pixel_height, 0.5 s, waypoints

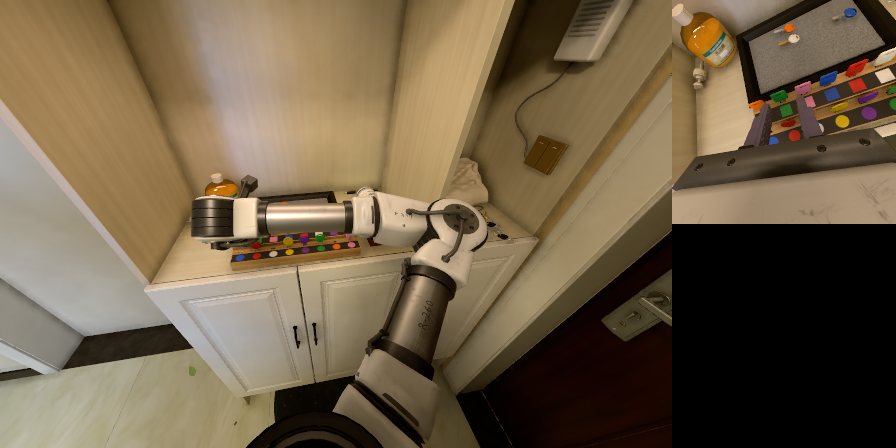R -206 356 441, -10 67 74, 99 9 5, 34. Base. Head -12 38. Camera 458, 0 61 79, 100 0 0

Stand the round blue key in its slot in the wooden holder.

R279209103458545530500 B500500500 E500500
